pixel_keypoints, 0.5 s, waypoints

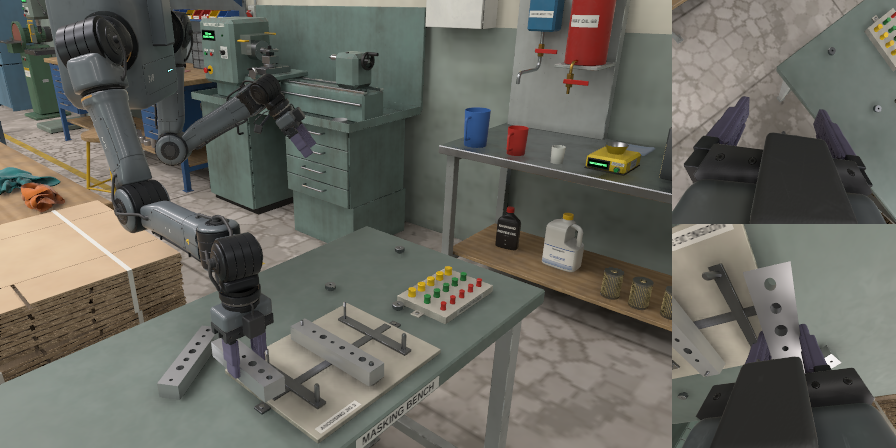R -158 245 991, 1 92 39, -75 27 -60, 42. L -81 -227 1667, 58 76 29, -5 39 -92, 94. Base. Camera 1526, -2 -92 -39

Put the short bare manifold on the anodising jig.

R449599539463676533442693540 L448335500470393500474377500
